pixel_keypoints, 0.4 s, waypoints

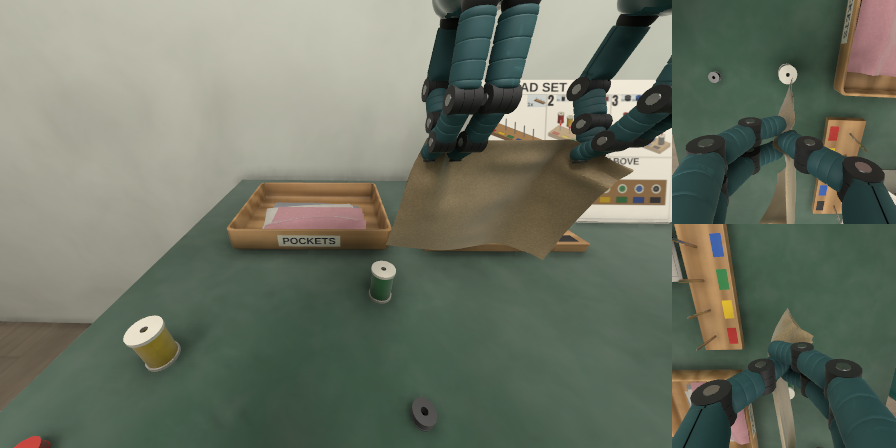R 234 -73 200, -1 81 58, 0 58 -81, 0, tips 0 -4 145, 12 -4 145, -12 4 148. L 95 -72 200, 2 82 57, 1 -57 82, 0, tips 0 4 142, 12 -6 145, -12 -7 145. Base. Head 3 32. Camera 258, 0 -85 -53

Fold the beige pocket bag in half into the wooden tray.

R881103503749372500771382500t500524485i500485491m500476487 L656104498600374500609383500t500484491i500515493m500515493 B500527500 E501500
